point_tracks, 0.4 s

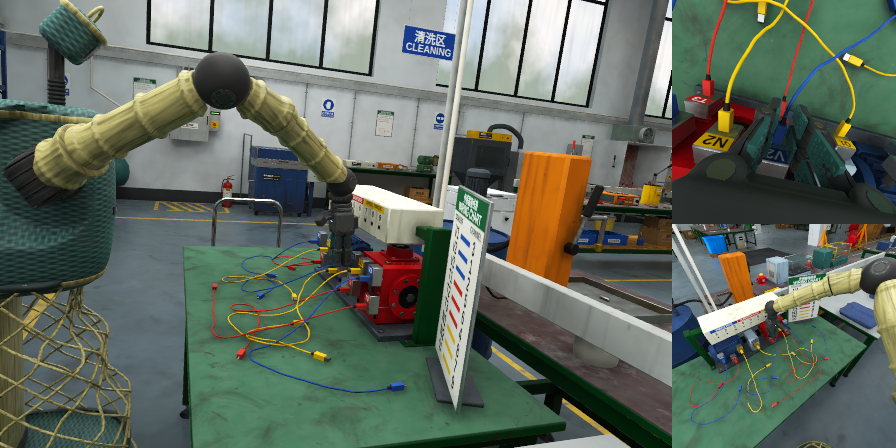R 14 105 1417, -1 98 22, -30 -21 93, 18. Base. Camera 533, 10 -98 -18
0: (340.0, 218.8, 1.390)
1: (341.7, 260.0, 1.399)
2: (337.7, 256.5, 1.434)
base: (0.000, 0.000, 0.000)

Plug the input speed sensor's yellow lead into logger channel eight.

0: (339.0, 217.7, 1.388)
1: (341.7, 259.9, 1.388)
2: (335.8, 254.6, 1.441)
